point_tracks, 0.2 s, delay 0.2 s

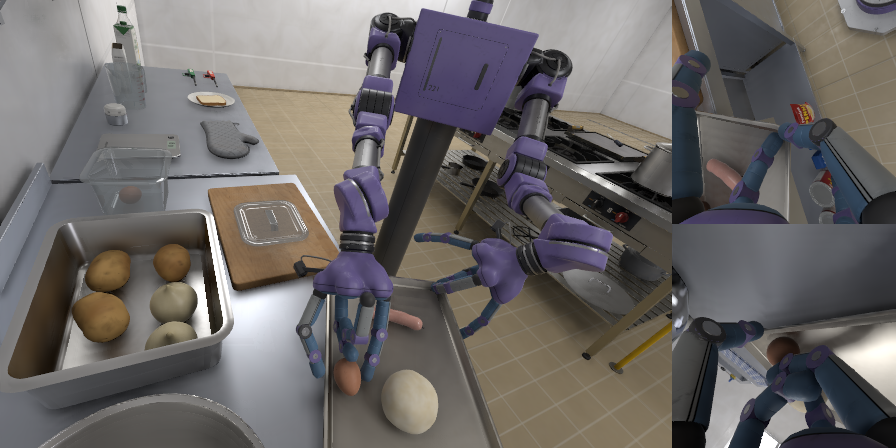R 19 226 514, -9 99 -12, 94 12 31, 59, tips 0 -47 182, -14 0 153, -1 32 189, 25 0 113. L 240 138 724, -65 37 66, 66 -15 74, 0, tips 0 4 175, 116 0 177, 0 -16 177, -116 0 177. Camera 510, 18 -79 -58
0: (352.7, 287.4, 0.528)
1: (323.5, 363.0, 0.501)
2: (369.1, 362.1, 0.526)
3: (0.000, -0.047, 0.182)
4: (-0.014, 0.000, 0.153)
5: (-0.001, 0.032, 0.189)
6: (0.025, 0.000, 0.113)
10: (491.7, 269.2, 0.645)
11: (441.9, 282.3, 0.732)
12: (438.3, 284.9, 0.717)
13: (0.000, 0.004, 0.175)
14: (0.116, 0.000, 0.177)
15: (0.000, -0.016, 0.177)
16: (-0.116, 0.000, 0.177)

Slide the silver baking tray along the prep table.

0: (355.8, 288.1, 0.527)
1: (326.1, 363.7, 0.496)
2: (367.3, 363.4, 0.525)
3: (0.000, -0.043, 0.179)
4: (-0.016, 0.000, 0.152)
6: (0.026, 0.000, 0.113)
10: (491.6, 269.2, 0.645)
11: (441.8, 282.3, 0.732)
12: (438.2, 284.9, 0.717)
13: (0.000, -0.011, 0.165)
15: (0.001, 0.008, 0.162)
